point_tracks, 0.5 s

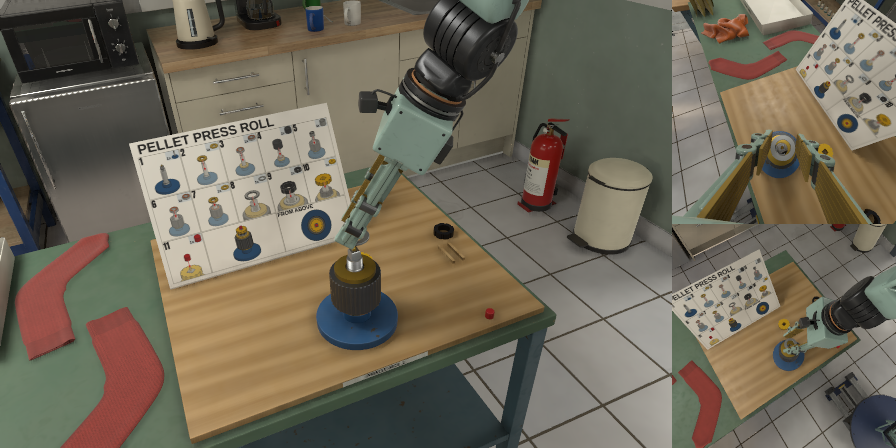R 28 -2 852, -41 69 60, 20 -57 80, 46. Camera 719, -5 -82 -57
0: (386.5, 166.3, 0.780)
1: (348.5, 234.0, 0.826)
2: (355.6, 210.8, 0.878)

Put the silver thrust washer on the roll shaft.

0: (386.3, 172.6, 0.787)
1: (348.3, 237.6, 0.835)
2: (354.2, 217.6, 0.881)
